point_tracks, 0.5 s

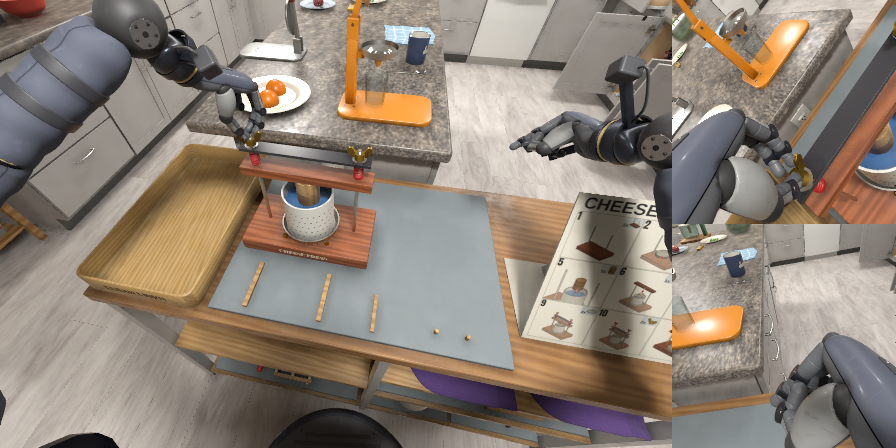R 341 -146 546, -58 16 80, 55 -64 53, 0, tips 21 44 80, 17 47 124, 6 43 75, -10 40 66, -22 39 60. L -166 -172 540, 0 63 78, -60 62 -51, 6, tips 20 -39 121, 23 -62 124, 6 -59 123, -10 -41 57, -22 -41 52. Base. Head 2 51. Camera 598, 0 -63 -77
0: (599.5, 116.7, 0.450)
1: (514.9, 148.2, 0.540)
2: (517.3, 142.8, 0.551)
3: (0.021, 0.044, 0.080)
4: (0.017, 0.047, 0.124)
5: (0.006, 0.043, 0.075)
6: (-0.010, 0.040, 0.066)
7: (-0.022, 0.039, 0.060)
10: (227.5, 62.5, 0.447)
11: (240.5, 134.1, 0.533)
12: (251.1, 127.6, 0.546)
13: (0.020, -0.039, 0.121)
14: (0.023, -0.062, 0.124)
15: (0.006, -0.059, 0.123)
16: (-0.010, -0.041, 0.057)
17: (-0.022, -0.041, 0.052)
base: (0.000, 0.000, 0.000)
head: (0.038, 0.884)

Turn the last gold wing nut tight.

0: (599.3, 116.7, 0.450)
1: (514.8, 148.2, 0.540)
2: (517.1, 142.8, 0.551)
4: (0.017, 0.048, 0.125)
10: (227.6, 62.4, 0.448)
11: (238.3, 133.5, 0.535)
12: (254.6, 127.8, 0.547)
13: (0.015, -0.033, 0.123)
14: (0.023, -0.061, 0.124)
15: (0.006, -0.061, 0.124)
16: (-0.010, -0.042, 0.057)
17: (-0.021, -0.042, 0.051)
head: (0.039, 0.883)
